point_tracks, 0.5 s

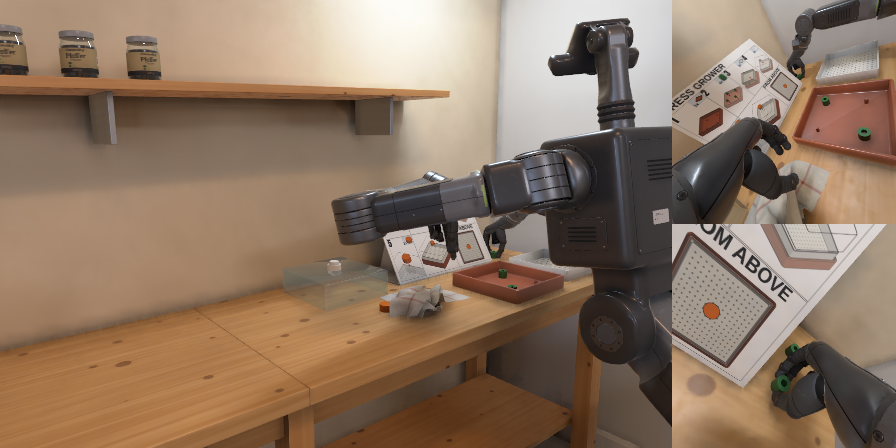R 546 102 1805, 2 98 18, -61 -13 78, 16, tips 15 31 124, 24 62 126, 6 61 125, -10 40 62, -21 39 56. L 307 71 1379, 19 95 25, -16 28 -95, 35, tips 15 -21 125, 24 -72 126, 7 -72 125, -10 -41 66, -22 -39 59. Base. Camera 1156, -2 -98 -18
0: (494.5, 218.3, 1.783)
1: (497.9, 253.5, 1.791)
2: (489.0, 251.7, 1.819)
3: (0.015, 0.031, 0.124)
4: (0.024, 0.062, 0.126)
5: (0.006, 0.061, 0.125)
6: (-0.010, 0.040, 0.062)
7: (-0.021, 0.039, 0.056)
10: (445.6, 206.3, 1.349)
11: (452.3, 253.5, 1.353)
12: (451.3, 246.6, 1.406)
13: (0.015, -0.021, 0.125)
14: (0.024, -0.072, 0.126)
15: (0.007, -0.072, 0.125)
16: (-0.010, -0.041, 0.066)
17: (-0.022, -0.039, 0.059)
base: (0.000, 0.000, 0.000)

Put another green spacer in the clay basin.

0: (496.3, 202.2, 1.760)
1: (497.9, 237.6, 1.774)
2: (492.4, 236.7, 1.790)
3: (0.016, 0.040, 0.122)
4: (0.023, 0.057, 0.124)
5: (0.006, 0.058, 0.124)
6: (-0.010, 0.040, 0.058)
7: (-0.021, 0.040, 0.053)
10: (445.6, 206.3, 1.349)
11: (452.4, 253.5, 1.353)
12: (451.4, 246.6, 1.405)
13: (0.015, -0.022, 0.125)
15: (0.007, -0.071, 0.125)
